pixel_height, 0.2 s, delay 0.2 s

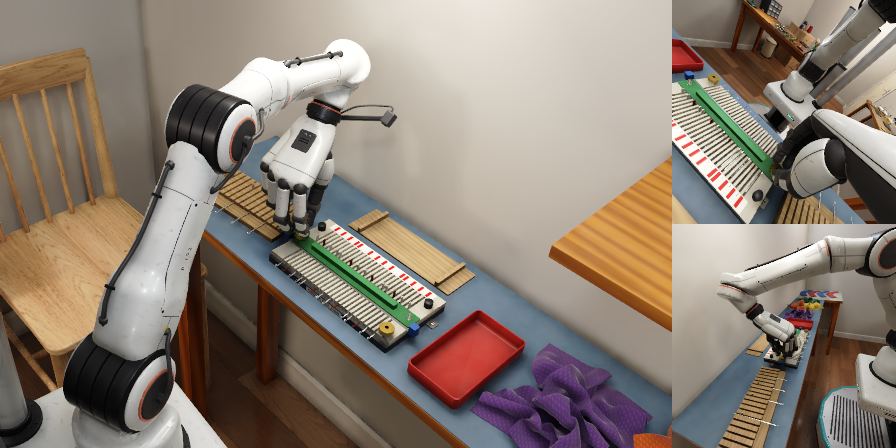R 11 871 1090, 1 100 -1, -53 0 -85, 9, tips 21 51 177, 34 81 178, 9 82 178, -14 57 94, -30 55 85. Base. Camera 936, 5 62 78, 100 -8 0

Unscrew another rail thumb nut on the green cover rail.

R303221066501557501501t500500500m500500500r500500500l500500500 B500500500
